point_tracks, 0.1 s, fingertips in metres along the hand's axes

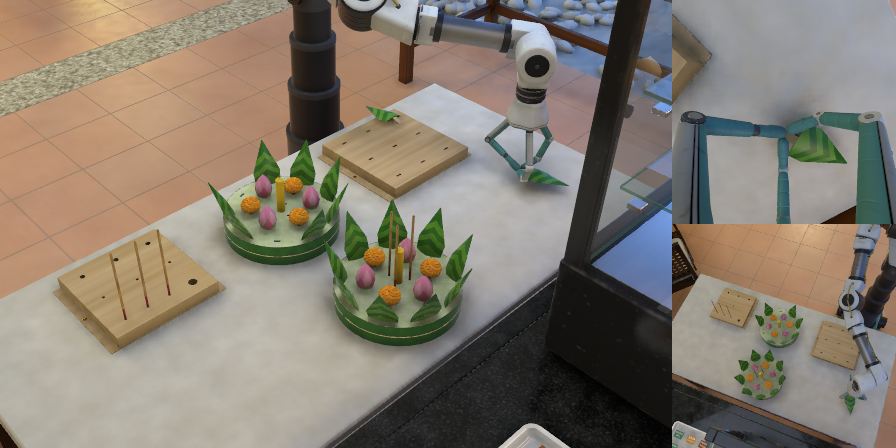R 394 -96 1821, 1 79 62, 87 29 -39, 5, tips 0 -4 166, 10 5 167, -11 5 167. Base. Camera 1056, -1 -78 -62
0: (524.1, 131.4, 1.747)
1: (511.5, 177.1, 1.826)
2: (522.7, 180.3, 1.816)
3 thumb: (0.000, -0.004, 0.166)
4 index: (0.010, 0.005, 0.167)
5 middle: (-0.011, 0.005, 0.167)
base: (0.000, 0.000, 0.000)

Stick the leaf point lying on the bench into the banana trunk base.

0: (517.3, 118.8, 1.728)
1: (505.6, 166.6, 1.804)
2: (515.1, 167.7, 1.801)
3 thumb: (0.000, -0.003, 0.165)
4 index: (0.006, 0.003, 0.165)
5 middle: (-0.006, 0.004, 0.165)
